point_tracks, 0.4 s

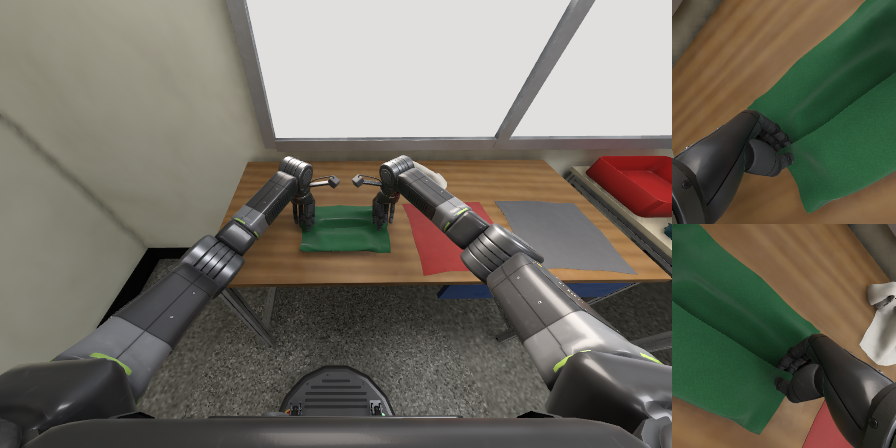R 145 6 762, 1 93 36, -3 -36 93, 4, tips 15 39 124, 22 56 125, 4 58 125, -13 59 122, -29 61 110. L -92 8 761, -1 93 36, -2 36 -93, 4, tips 15 -39 124, 22 -58 126, 4 -58 125, -13 -59 122, -29 -60 110. Base. Head 0 49. Camera 1445, 0 -65 -76
0: (379.9, 190.0, 0.719)
1: (378.4, 226.0, 0.751)
2: (377.0, 223.5, 0.773)
3: (0.015, 0.039, 0.124)
4: (0.022, 0.056, 0.125)
5: (0.004, 0.058, 0.125)
6: (-0.013, 0.059, 0.122)
7: (-0.029, 0.061, 0.110)
10: (306.9, 190.6, 0.717)
11: (307.5, 226.7, 0.749)
12: (308.5, 224.1, 0.772)
13: (0.015, -0.039, 0.124)
14: (0.022, -0.058, 0.126)
15: (0.004, -0.058, 0.125)
16: (-0.013, -0.059, 0.122)
17: (-0.029, -0.060, 0.110)
base: (0.000, 0.000, 0.000)
head: (-0.001, 0.849)

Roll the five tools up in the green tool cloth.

0: (379.8, 188.6, 0.718)
1: (379.2, 226.4, 0.737)
2: (376.1, 220.9, 0.785)
3: (0.015, 0.024, 0.125)
4: (0.021, 0.070, 0.126)
5: (0.004, 0.069, 0.125)
6: (-0.013, 0.070, 0.122)
7: (-0.027, 0.072, 0.109)
10: (307.2, 189.2, 0.715)
11: (307.4, 227.0, 0.735)
12: (309.3, 221.5, 0.782)
13: (0.015, -0.024, 0.124)
14: (0.021, -0.070, 0.126)
15: (0.004, -0.070, 0.125)
16: (-0.012, -0.070, 0.122)
17: (-0.028, -0.072, 0.109)
